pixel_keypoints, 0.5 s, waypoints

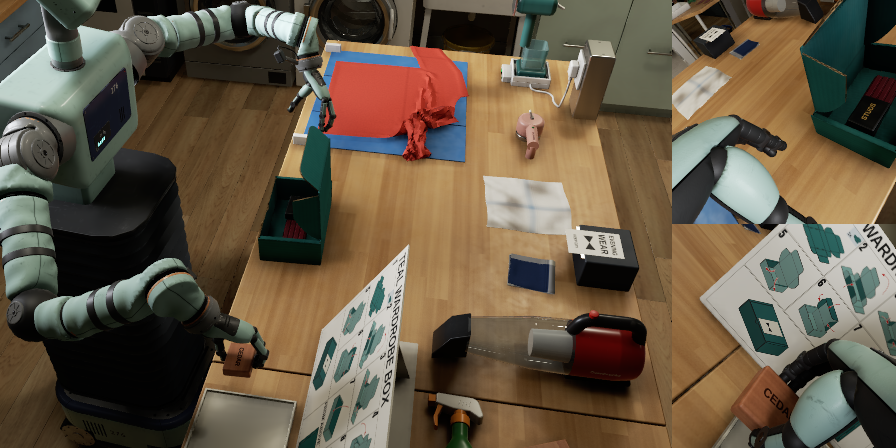R -163 230 1168, -1 75 66, 99 8 -8, 43, tips 12 10 104, 17 65 105, 3 65 105. L -67 -254 1629, -37 79 49, -84 -51 19, 81, tips 13 9 103, 18 -84 106, 3 -88 105. Base. Camera 1966, 2 -74 -67

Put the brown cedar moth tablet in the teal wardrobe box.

R415553574406620569432624571t502522496i500486498m500492498 L511277507465319482498358496t500500500i500495499m500499500 B500500500
